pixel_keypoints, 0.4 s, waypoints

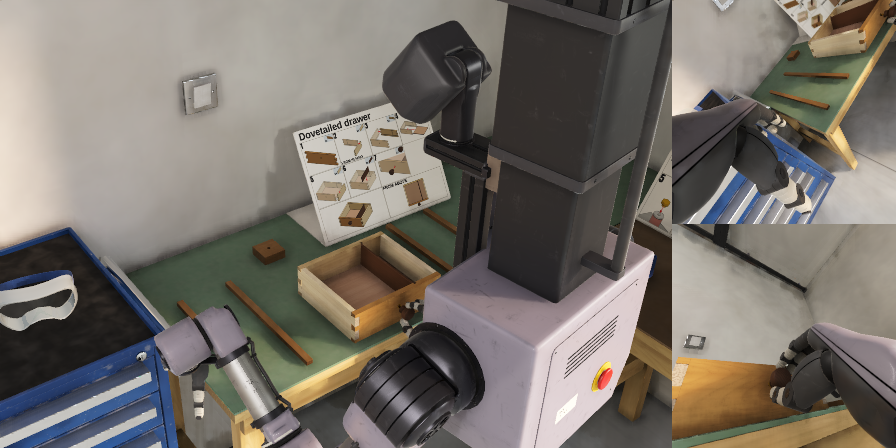R 162 201 1937, -60 -45 66, 41 -88 -23, 24, tips 14 26 124, 22 65 126, 5 65 125, -12 43 56, -28 40 51. L -251 299 1580, -1 83 55, 17 55 -82, 96, tips 15 12 123, 26 -106 124, 5 -106 126, -16 -107 122, -39 -99 105. Base. Camera 1281, 1 -83 -55

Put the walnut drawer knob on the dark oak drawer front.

R607674502567640501573623502t503515496i499492498m500494497r500500500l500500500 L357669500t500500500i500500500m500500500r500500500l499497498 B500500500
